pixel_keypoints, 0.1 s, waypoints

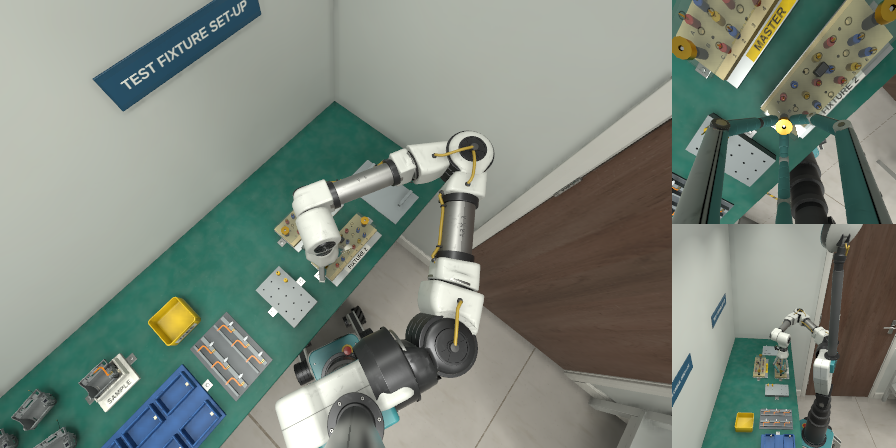R -35 121 893, 0 36 93, 85 49 -19, 19, tips 0 -16 198, 14 8 199, -14 8 198. Base. Camera 939, 0 -36 -93

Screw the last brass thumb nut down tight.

R486543498488553499487565497t500518494i474488489m523485489 B500500500
